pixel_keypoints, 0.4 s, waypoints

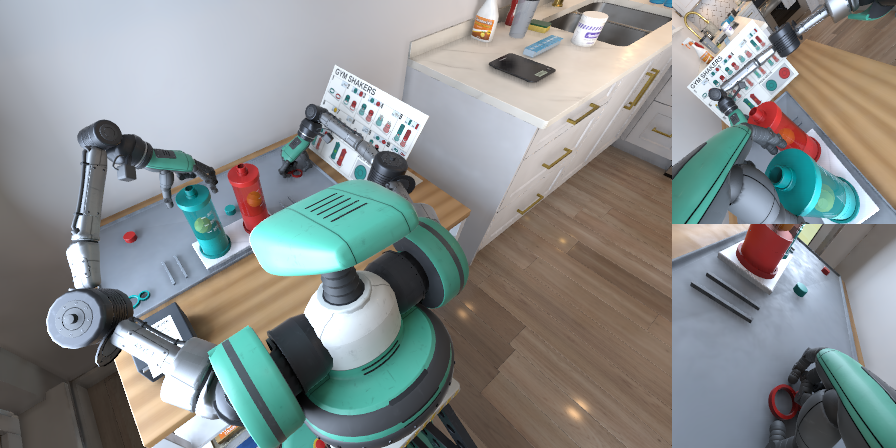R -137 -172 1193, 3 66 75, -86 40 -32, 30, tips 16 16 107, 16 77 107, 7 43 74, -10 41 66, -22 39 59. L -345 -70 817, 2 65 76, -85 41 -33, 90, tips 15 6 124, 24 -99 125, 6 -99 125, -10 -42 60, -22 -40 54. Base. Camera 786, -2 -66 -75

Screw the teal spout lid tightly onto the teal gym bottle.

R456384502469422503453430500t499499500i500501500m500500500r500500500l501500499 L337395500345481476367430523t500501500i500500500m500500500r500501504l501501505 B500500500
